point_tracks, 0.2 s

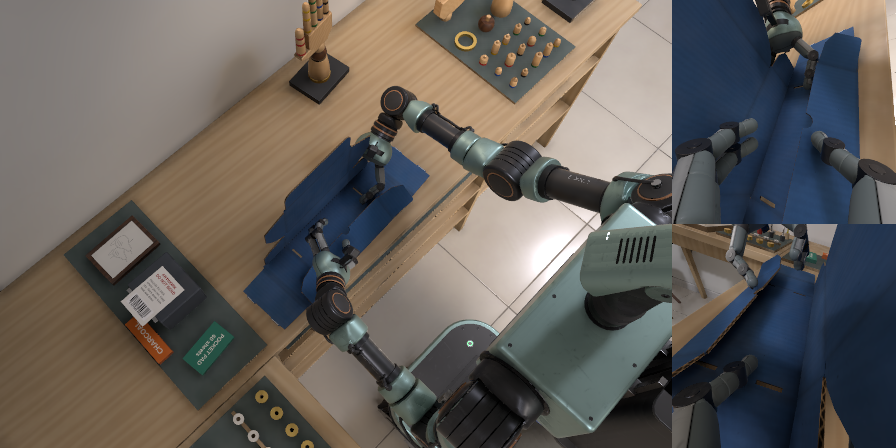R 34 -80 1514, -48 84 25, -88 -48 -5, 59, tips 0 -37 145, 12 39 146, -12 38 146. L -6 26 1427, 3 -63 78, 74 54 41, 58, tips 0 38 145, 12 -36 146, -12 -37 147. Base. Camera 1402, -1 -37 -93
0: (374.1, 145.8, 1.484)
1: (363.8, 197.6, 1.516)
2: (335.0, 181.7, 1.512)
3: (0.000, -0.037, 0.145)
4: (0.012, 0.039, 0.146)
5: (-0.012, 0.038, 0.146)
10: (330.6, 271.2, 1.333)
11: (345.0, 243.6, 1.442)
12: (319.4, 225.3, 1.411)
13: (0.000, 0.038, 0.145)
14: (0.012, -0.036, 0.146)
15: (-0.012, -0.037, 0.147)
base: (0.000, 0.000, 0.000)

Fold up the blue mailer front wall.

0: (375.4, 150.3, 1.496)
1: (367.6, 202.8, 1.530)
2: (334.1, 184.5, 1.524)
3: (0.000, -0.053, 0.146)
4: (0.012, 0.034, 0.146)
5: (-0.012, 0.038, 0.147)
10: (327.4, 270.1, 1.355)
11: (341.0, 244.5, 1.466)
12: (316.4, 226.2, 1.435)
13: (0.000, 0.037, 0.146)
14: (0.012, -0.037, 0.147)
